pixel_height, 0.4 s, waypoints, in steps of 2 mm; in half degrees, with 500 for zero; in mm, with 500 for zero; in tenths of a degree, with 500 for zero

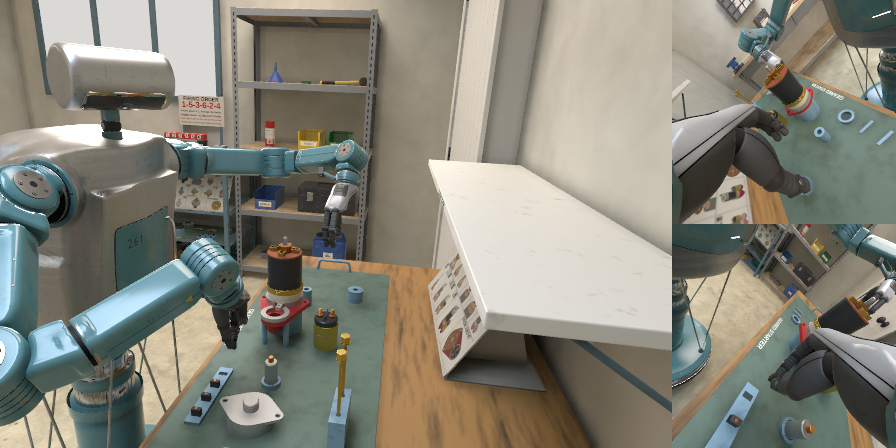R -176 453 700, 0 100 2, 17 -2 99, 0, tips 16 38 124, 17 57 125, 7 45 62. L 11 354 1034, 0 100 0, 24 0 97, 71, tips 16 -4 124, 24 -90 125, 7 -90 125. Base. Camera 1327, 1 30 96, 100 -4 0

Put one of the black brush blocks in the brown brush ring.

R268259501503501500500t501507498i501494498m500500500 Lt500500500i500500500m500499500 B500500500
